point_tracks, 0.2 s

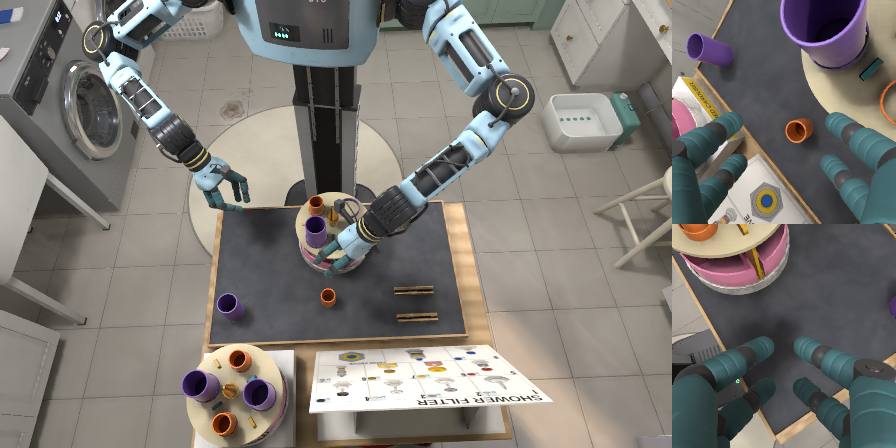R -245 -53 1017, 47 63 62, -50 77 -41, 14, tips 19 -15 131, 19 15 131, -19 15 131, -19 -15 131. L -2 80 918, -49 49 72, 64 -35 68, 60, tips 19 38 131, 19 -38 131, -19 -37 131, -19 38 131. Base. Camera 1034, -1 -47 -88
0: (204.4, 167.0, 0.943)
1: (240.5, 196.5, 1.024)
2: (232.5, 206.6, 1.010)
3: (0.019, -0.015, 0.131)
4: (0.019, 0.015, 0.131)
5: (-0.019, 0.015, 0.131)
6: (-0.019, -0.015, 0.131)
10: (363.1, 233.5, 0.831)
11: (345.3, 251.4, 0.945)
12: (322.2, 266.2, 0.891)
13: (0.019, 0.038, 0.131)
14: (0.019, -0.038, 0.131)
15: (-0.019, -0.037, 0.131)
16: (-0.019, 0.038, 0.131)
base: (0.000, 0.000, 0.000)

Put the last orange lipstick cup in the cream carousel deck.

0: (204.4, 167.0, 0.943)
1: (240.6, 196.5, 1.024)
2: (232.5, 206.6, 1.010)
10: (365.0, 248.8, 0.838)
11: (343.5, 257.5, 0.954)
12: (332.1, 285.0, 0.904)
15: (-0.019, -0.038, 0.131)
16: (-0.019, 0.037, 0.131)
